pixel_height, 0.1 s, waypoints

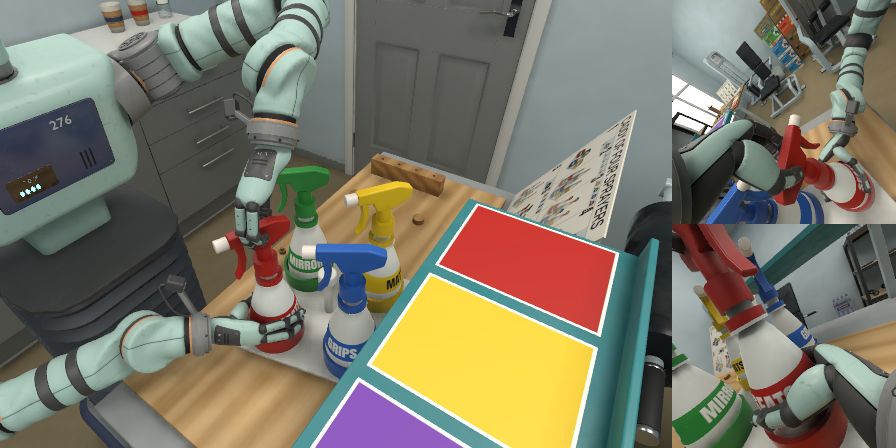R -102 536 413, 57 25 79, 81 -1 -58, 66, tips 18 3 104, 22 81 105, 7 80 105. L -104 360 402, 2 100 1, 24 -1 97, 17, tips 17 -26 103, 19 -62 105, 6 -49 102. Base. Camera 607, -1 66 76, 100 2 0

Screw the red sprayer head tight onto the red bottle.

R279307064501500501485t497534496i497482501m498482498 L261232246500556502486t495496499i500504500m499501501 B500499500
